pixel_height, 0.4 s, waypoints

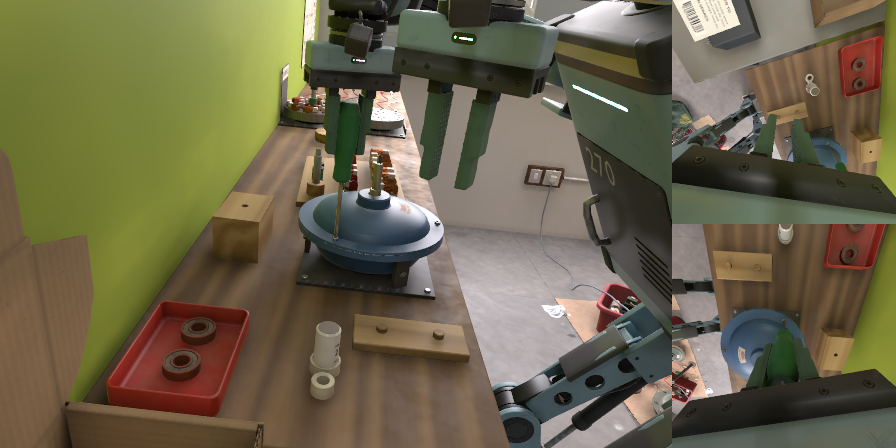R 28 178 637, 0 100 -1, -98 0 -22, 27. L 109 130 416, -1 100 1, -84 -1 55, 22. Base. Camera 387, 4 42 91, 100 -9 0

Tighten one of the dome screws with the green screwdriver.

R344146205500606499473 L447167258
